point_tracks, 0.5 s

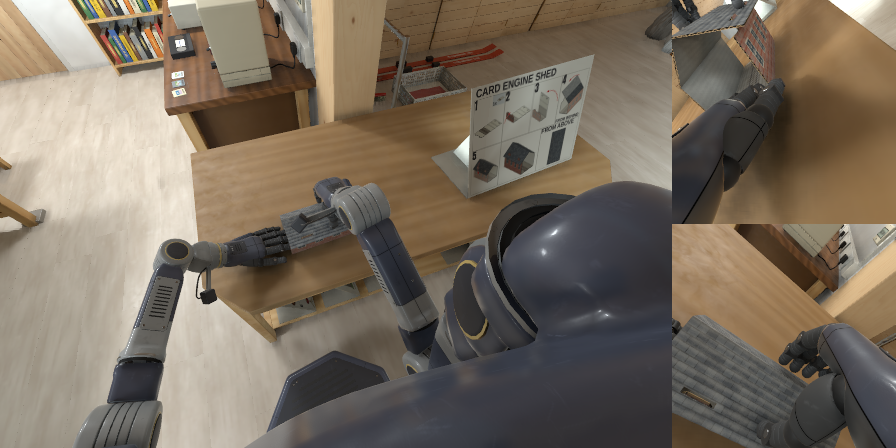R -23 -31 669, -6 42 91, -37 -85 37, 62, tips 15 8 124, 21 86 126, 4 85 125, -12 86 122, -27 88 109. L -189 108 752, 24 40 89, -85 52 0, 30, tips 55 -104 74, 27 -144 97, 4 -154 101, -18 -145 97, -39 -123 85. Base. Camera 1449, 0 -54 -84
0: (327.2, 183.7, 0.560)
1: (331.8, 224.9, 0.653)
2: (320.0, 196.7, 0.684)
3: (0.015, 0.008, 0.124)
4: (0.021, 0.086, 0.126)
5: (0.004, 0.085, 0.125)
6: (-0.012, 0.086, 0.122)
7: (-0.027, 0.088, 0.109)
10: (242.9, 248.4, 0.645)
11: (258.7, 266.9, 0.752)
12: (274.2, 257.4, 0.752)
13: (0.055, -0.104, 0.074)
14: (0.027, -0.144, 0.097)
15: (0.004, -0.154, 0.101)
16: (-0.018, -0.145, 0.097)
17: (-0.039, -0.123, 0.085)
base: (0.000, 0.000, 0.000)

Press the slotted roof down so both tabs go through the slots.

0: (327.7, 185.3, 0.562)
1: (331.0, 223.6, 0.661)
2: (319.4, 195.0, 0.687)
3: (0.015, 0.008, 0.125)
4: (0.021, 0.085, 0.126)
5: (0.004, 0.086, 0.125)
6: (-0.013, 0.086, 0.122)
10: (246.8, 249.6, 0.658)
11: (261.0, 268.5, 0.761)
12: (272.1, 262.1, 0.764)
14: (0.027, -0.139, 0.101)
15: (0.002, -0.125, 0.124)
16: (-0.018, -0.143, 0.100)
17: (-0.040, -0.122, 0.086)
